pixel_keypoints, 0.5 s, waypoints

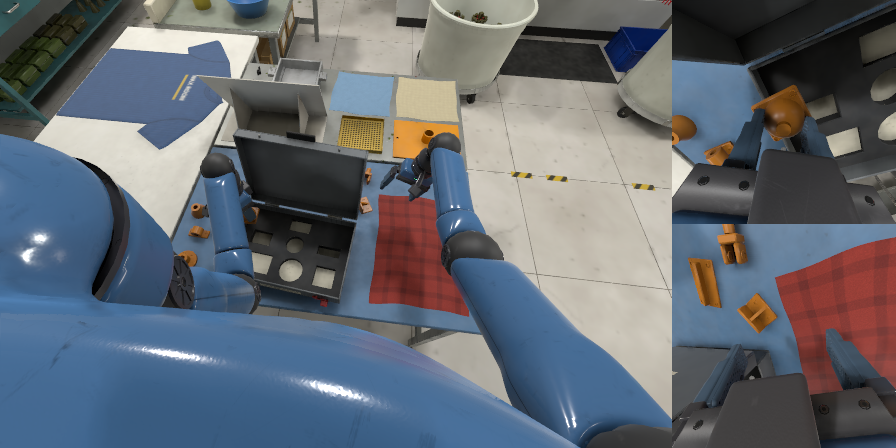R 197 -107 904, -33 37 87, 92 34 20, 94. L -285 -39 900, 3 44 90, 70 63 -33, 45. Base. Camera 888, 0 -46 -89

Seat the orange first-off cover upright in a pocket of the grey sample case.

R582418500 L445510425461543436450524436
